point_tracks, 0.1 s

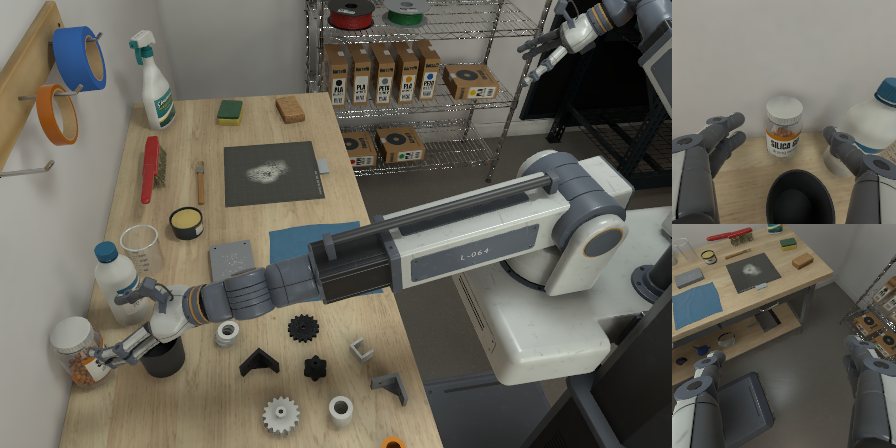R 437 -363 1101, -69 38 62, 24 -68 69, 126, tips 0 -75 146, 12 74 147, -12 74 147. L -356 163 769, -94 25 24, -1 -71 71, 86, tips 0 52 146, 12 -51 147, -12 -51 147. Camera 817, 4 -71 -70
0: (578.4, 31.2, 1.027)
1: (526.9, 79.3, 1.050)
2: (525.0, 50.4, 1.151)
3: (0.000, -0.075, 0.146)
4: (0.012, 0.074, 0.147)
5: (-0.012, 0.074, 0.147)
10: (176.7, 309.6, 0.740)
11: (122.2, 298.0, 0.806)
12: (101.0, 354.8, 0.731)
13: (0.000, 0.052, 0.146)
14: (0.012, -0.051, 0.147)
15: (-0.012, -0.051, 0.147)

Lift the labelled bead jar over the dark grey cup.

0: (578.3, 31.3, 1.027)
1: (526.9, 79.3, 1.051)
2: (525.0, 50.4, 1.151)
10: (175.8, 309.9, 0.741)
11: (121.4, 298.3, 0.807)
12: (100.2, 355.0, 0.733)
